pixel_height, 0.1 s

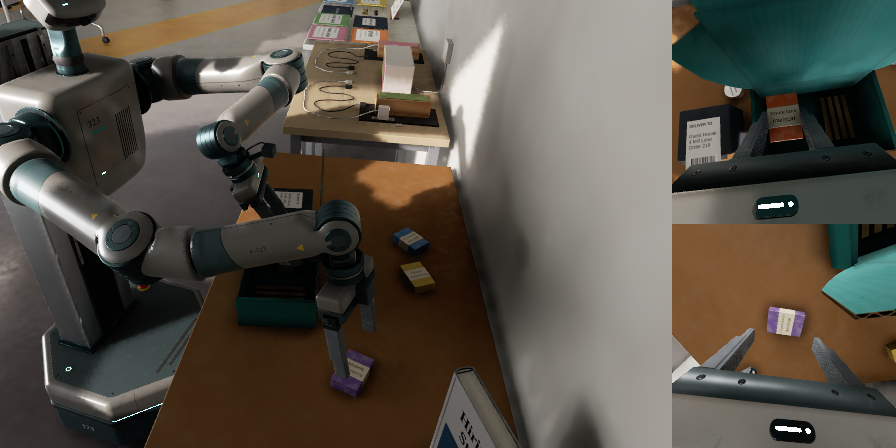R 76 697 575, 19 98 -9, 45 0 89, 107. L -80 673 894, 53 85 -1, -1 0 -100, 54. Base. Camera 787, 3 59 81, 100 -5 0

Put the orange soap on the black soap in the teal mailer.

R355346087500500500497 L285228112500500500492 B500500500
